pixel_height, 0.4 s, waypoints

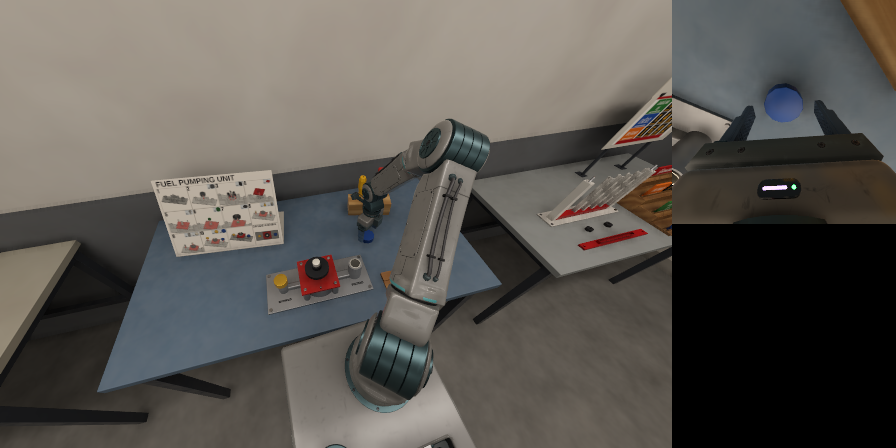R 132 720 589, 0 100 0, 66 0 75, 86. Base. Camera 759, 0 75 66, 100 0 0

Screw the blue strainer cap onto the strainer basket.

R366234017500495500500 B500500500
